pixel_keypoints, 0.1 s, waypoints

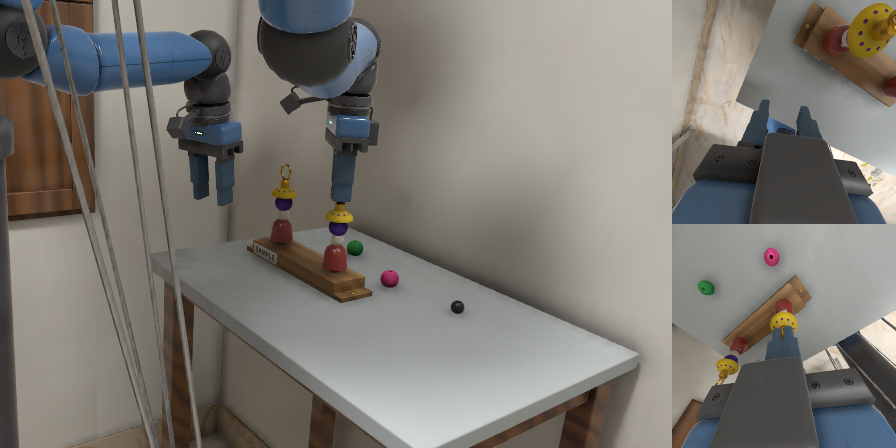R 8 -48 1066, -8 96 28, 17 29 -94, 4. L -202 -50 1132, -2 93 38, 84 22 -49, 41. Base. Camera 411, 9 -96 -28

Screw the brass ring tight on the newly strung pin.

R511336500503450498504455502 L374347499391459500363448500 B500500501
